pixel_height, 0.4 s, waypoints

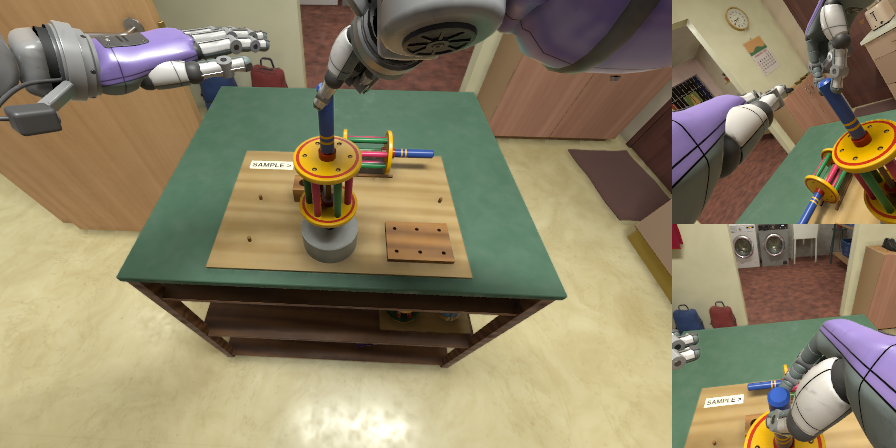R -11 195 356, -52 82 24, 42 0 91, 9, tips 14 30 125, 15 64 126, 6 45 62, -10 42 56. L -154 221 354, 35 88 32, -65 47 -60, 30, tips 55 -104 75, 27 -144 96, 4 -153 102, -18 -145 97. Base. Head 3 53. Camera 549, 0 80 60, 100 0 0

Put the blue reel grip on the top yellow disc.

R349087367500500500505t500494500i500506500m500500501r500500501 L221110328500500500501t500500500i500501501m500500500r500500500 B500500500
